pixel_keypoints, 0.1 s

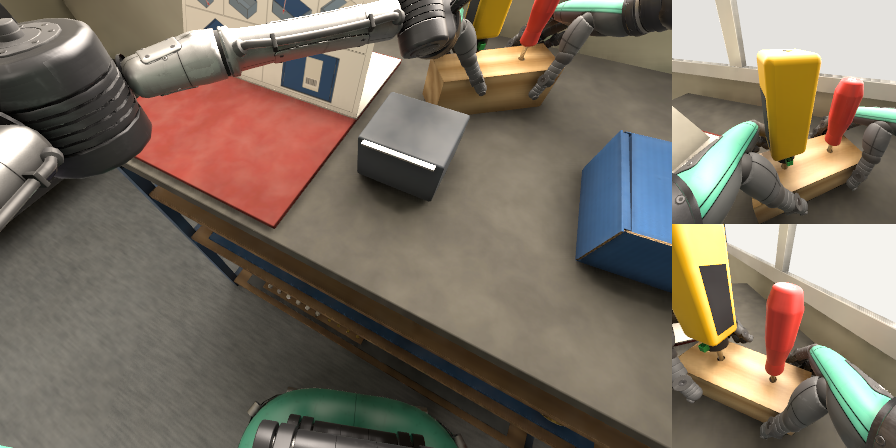R 314 -259 503, -40 48 78, -14 -87 47, 91, tips 16 -6 124, 21 100 125, 4 100 125, -13 100 122, -28 100 105. L 215 -256 479, 65 29 70, 7 90 -44, 91, tips 15 6 124, 21 -100 126, 4 -100 126, -13 -100 122, -27 -97 106. Base. Head 8 41. Camera 1121, -4 -51 -86

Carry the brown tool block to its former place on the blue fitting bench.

R759156510699304501669241509t500500500i500500500m500500500r500500500l500500500 L594183534639302512620236524t500500500i500500500m500500500r500501500l499497498 B500500500 E500499
